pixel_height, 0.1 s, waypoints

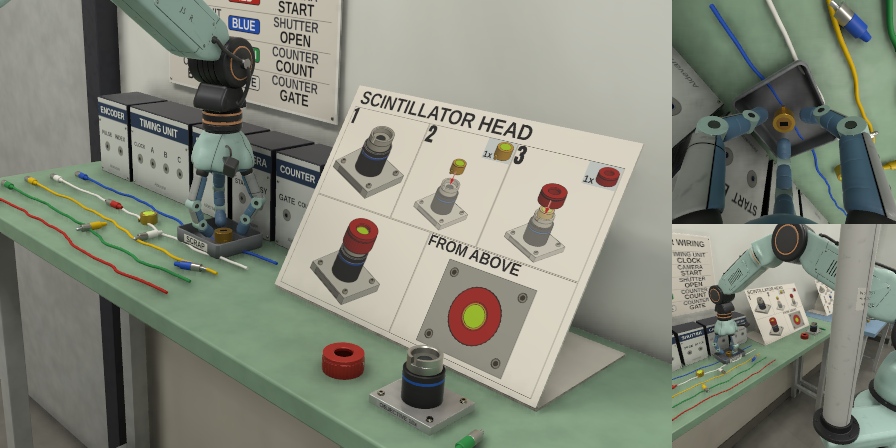R -159 427 1223, 0 100 0, -96 0 26, 42, tips 0 -29 147, 25 14 146, -25 14 147. Base. Camera 460, 1 33 95, 100 -4 0

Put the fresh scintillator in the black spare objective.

R210208055500527500499t500500500i500500500m500500500 B501500500
